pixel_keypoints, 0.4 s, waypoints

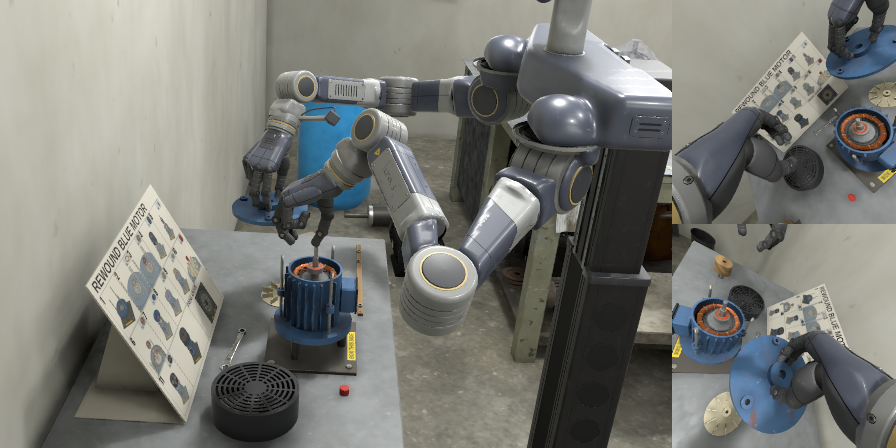R -132 -48 1581, -6 90 43, -46 36 -81, 35, tips 15 20 124, 24 70 125, 7 72 125, -10 43 56, -22 42 51. L -54 23 1327, -8 90 42, 96 18 -21, 26, tips 15 -27 124, 24 -67 125, 7 -67 125, -10 -40 66, -21 -39 59. Base. Camera 898, 5 -90 -43

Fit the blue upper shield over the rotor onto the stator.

R462381444462462443457475447t505534488i498483495m499482493r500500500l501500501 L472421500482522499454515500i500500499m500500500r500500500l500500500 B500500500
